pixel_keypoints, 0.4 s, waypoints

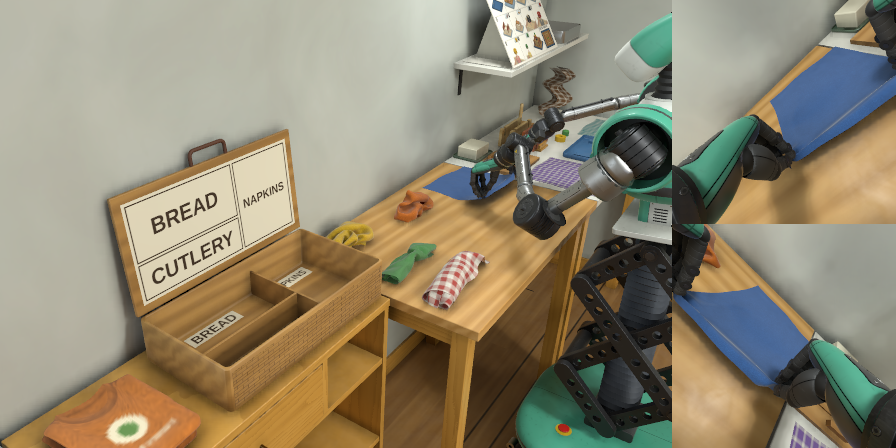R 603 -183 2192, -1 88 47, -89 -23 40, 0, tips 14 35 125, 19 48 125, 3 49 127, -13 47 122, -28 49 109. L 472 -103 2041, -1 88 48, 71 34 -62, 0, tips 15 -45 123, 24 -49 125, 4 -45 124, -13 -47 122, -27 -48 109. Base. Camera 1712, 0 -89 -46

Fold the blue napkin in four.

R690367487688417487682416487t503527489i500489496m501492496r500500500l500500500 L661396486660450486654447487t502483492i496512495m500504498r500499500l500500500 B500500500
